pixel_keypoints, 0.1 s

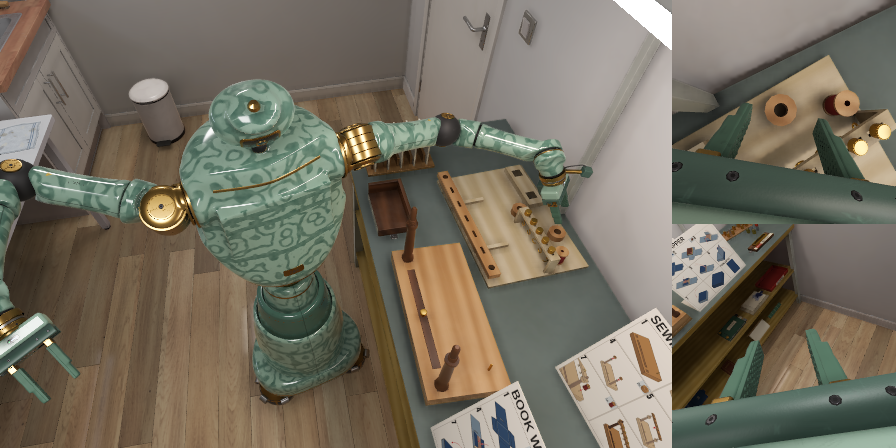R -496 286 797, 66 75 5, -66 61 -44, 46. L 674 -37 1335, 44 73 52, -52 68 -52, 66. Base. Camera 1173, -4 -62 -79

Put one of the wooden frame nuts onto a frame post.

R178662500 L716442500721501504723471507 B500500500
